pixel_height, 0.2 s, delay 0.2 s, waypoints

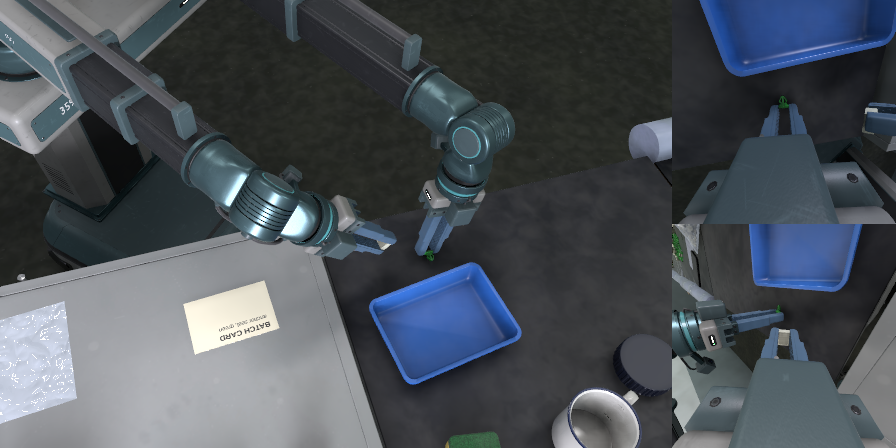R 77 742 470, 64 72 25, -69 69 -23, 15. L 158 803 503, -16 98 -11, -94 -18 -29, 14. Camera 820, 1 83 56, 100 -1 0

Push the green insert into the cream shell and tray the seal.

R384239094505494491485 L429240027489497515486
